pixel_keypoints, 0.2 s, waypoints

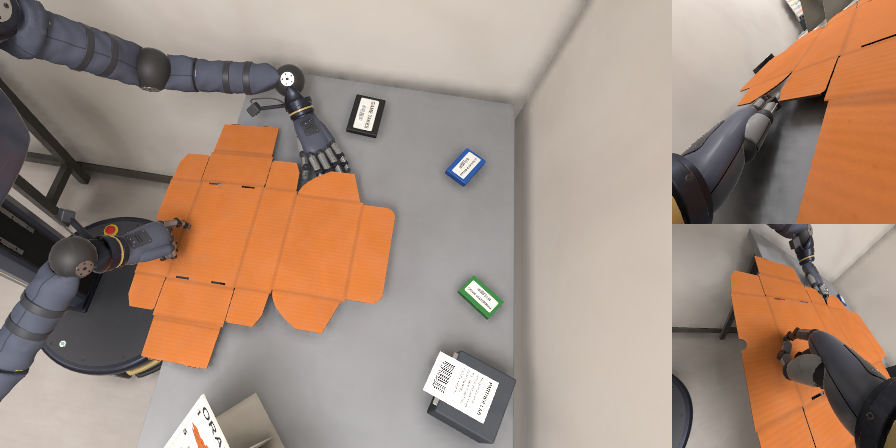R -367 53 993, 5 36 93, 77 -61 19, 0, tips 33 78 94, 29 111 120, 5 40 64, -10 37 59, -22 37 54. L -49 -125 1123, 14 69 71, -43 -60 67, 30, tips 57 -103 74, 27 -143 97, 4 -153 102, -18 -145 97, -40 -123 85. Base. Camera 1732, 2 -41 -91

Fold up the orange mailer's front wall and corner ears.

R307507502326540501334532501t500500501i500497501m500500500r500499501l500500500 L476375490481428489487443492t499499500i500500500m500500500r500500500l500500500 B500500500
